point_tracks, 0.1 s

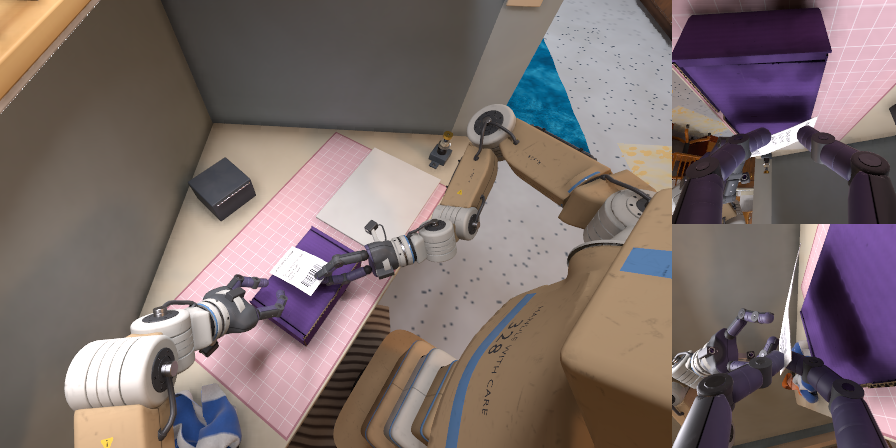R -26 103 637, -95 31 3, 20 56 80, 0, tips 0 -6 145, 0 6 146. L -125 125 617, 37 -9 92, -82 -49 28, 22, tips 0 20 146, 0 -19 147. Base. Camera 730, 0 -51 -86
0: (380.2, 256.9, 0.634)
1: (320.7, 273.3, 0.629)
2: (323.1, 277.8, 0.645)
3: (0.000, -0.006, 0.145)
4: (0.000, 0.006, 0.146)
10: (226.6, 309.9, 0.506)
11: (261.0, 282.4, 0.623)
12: (278.0, 294.6, 0.611)
13: (0.000, 0.020, 0.146)
14: (0.000, -0.019, 0.147)
base: (0.000, 0.000, 0.000)

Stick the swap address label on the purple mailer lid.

0: (376.7, 250.4, 0.626)
1: (319.7, 273.1, 0.638)
2: (324.2, 278.2, 0.651)
3: (0.000, 0.001, 0.142)
4: (0.000, -0.008, 0.140)
10: (233.9, 304.5, 0.512)
11: (266.5, 278.2, 0.629)
12: (283.7, 290.2, 0.617)
14: (0.000, -0.019, 0.146)
